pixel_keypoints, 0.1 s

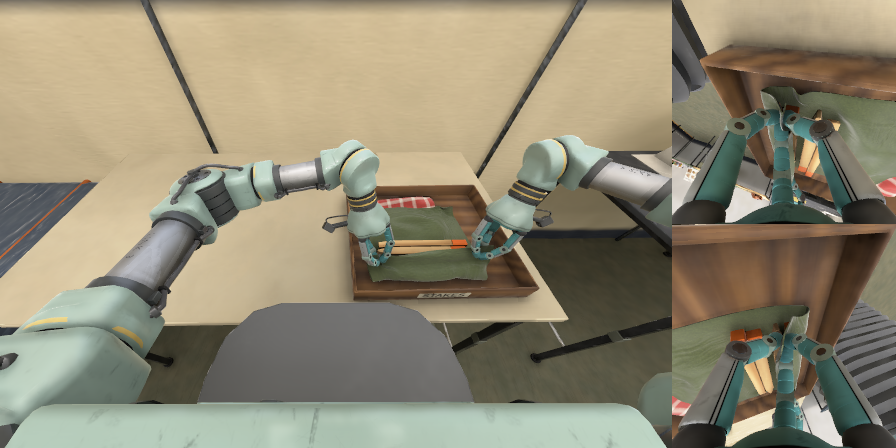R 360 69 556, -26 82 51, -48 35 -81, 0, tips 0 -9 148, 5 4 149, -5 6 148. L 99 81 552, 27 81 51, -48 -35 81, 3, tips 0 4 148, 8 -8 148, -9 -9 149. Base. Head 0 50. Camera 531, 0 -64 -77

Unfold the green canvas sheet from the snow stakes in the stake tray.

R681471465649531475649539463t500513493i481489487m516488489 L529480466535538476543548464t500485492i484512489m518514488 B500500500
